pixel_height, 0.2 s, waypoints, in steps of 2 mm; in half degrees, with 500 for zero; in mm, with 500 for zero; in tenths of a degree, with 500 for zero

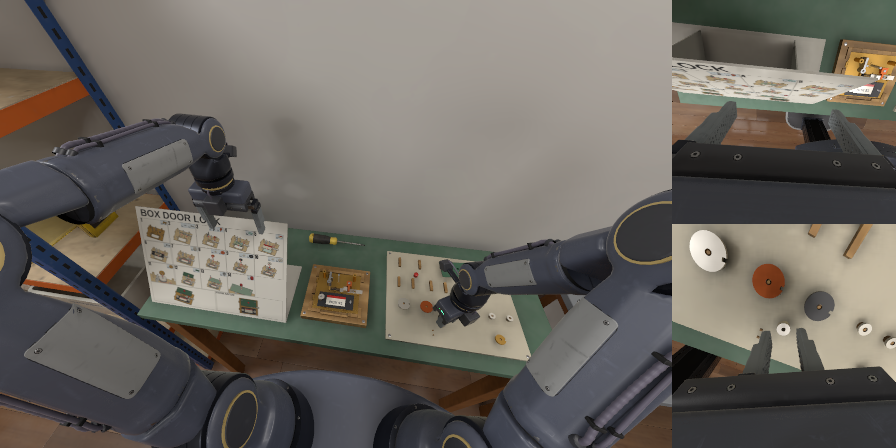R 301 680 262, 0 100 0, 93 0 37, 29. L -234 437 391, 0 100 0, 99 0 -14, 110. Base. Camera 1589, 0 74 67, 100 0 0

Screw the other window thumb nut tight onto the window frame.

R443320448501500499500 L235224576 B500500500
